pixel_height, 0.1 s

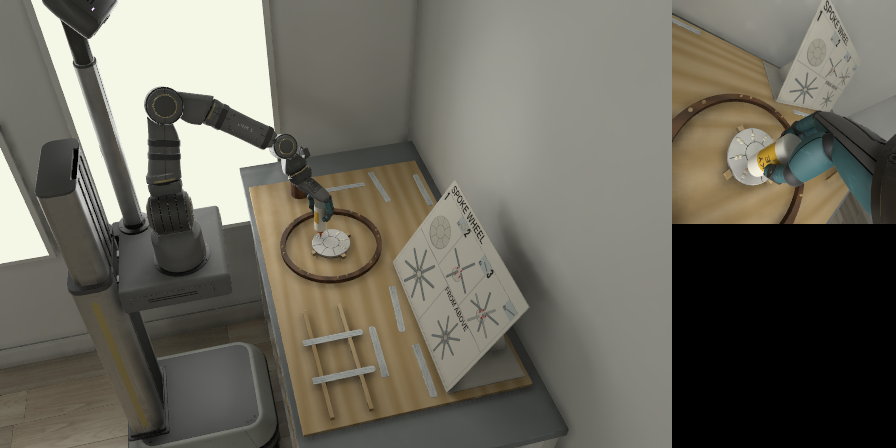R -62 1213 1324, 0 100 0, 80 0 -60, 28, tips 13 18 104, 18 59 106, 3 58 105. Base. Camera 1330, -1 69 73, 100 2 0

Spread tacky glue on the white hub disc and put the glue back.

R320212124500500500485t501510498i500492498m500497499 B500500500
